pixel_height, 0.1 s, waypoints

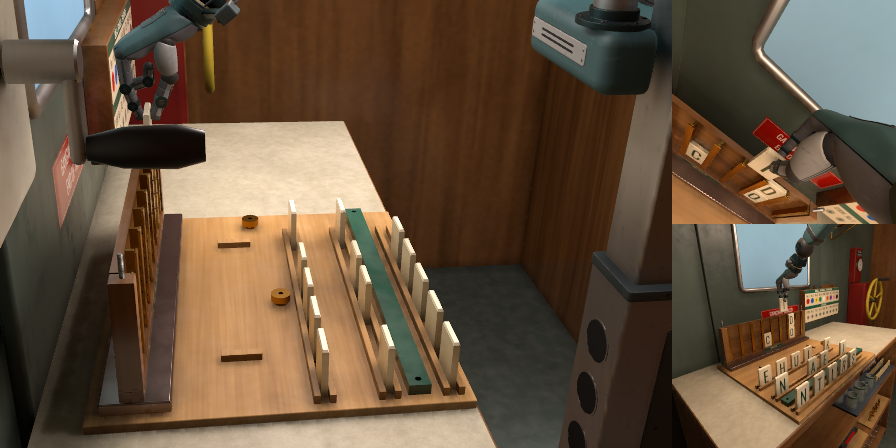R -241 342 1047, -4 100 -2, -99 -4 -11, 0, tips 15 37 124, 16 55 125, 6 44 64. Base. Camera 597, 1 43 90, 100 -3 0

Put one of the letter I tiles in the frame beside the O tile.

R141116245500500501500t501509497i502492497m500500500 B500500500
